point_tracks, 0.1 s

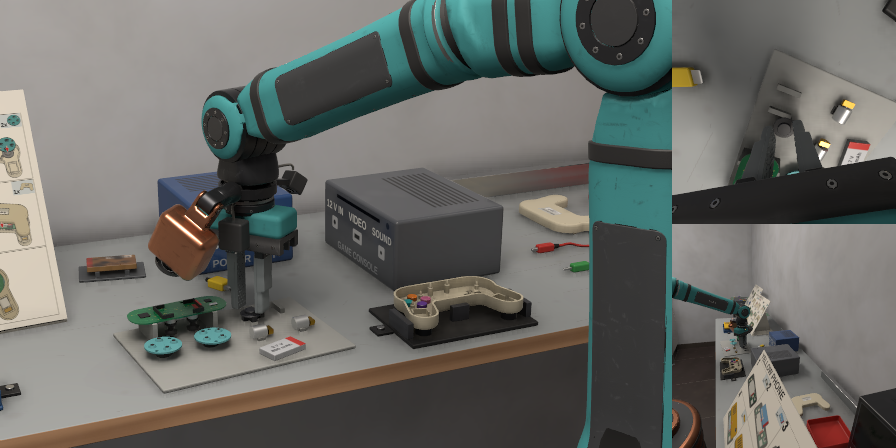R -106 93 1328, 0 95 32, 90 14 -41, 22. Camera 542, 1 -95 -32
0: (247.1, 205.8, 1.290)
1: (234.5, 295.8, 1.336)
2: (264.2, 301.5, 1.319)

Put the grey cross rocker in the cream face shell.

0: (247.2, 208.9, 1.291)
1: (234.7, 298.7, 1.338)
2: (264.4, 304.4, 1.320)
